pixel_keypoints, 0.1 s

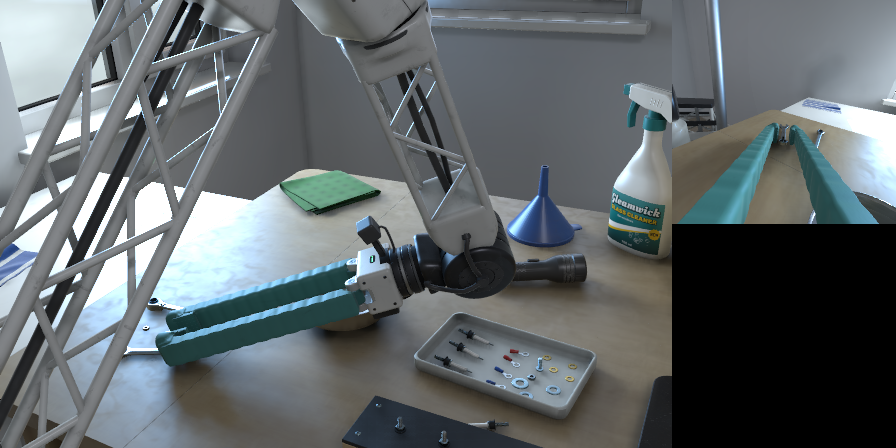R -211 154 967, -94 29 20, 5 -43 90, 28. Camera 569, -6 -90 -43

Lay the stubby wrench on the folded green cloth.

R426631500345672513347659487
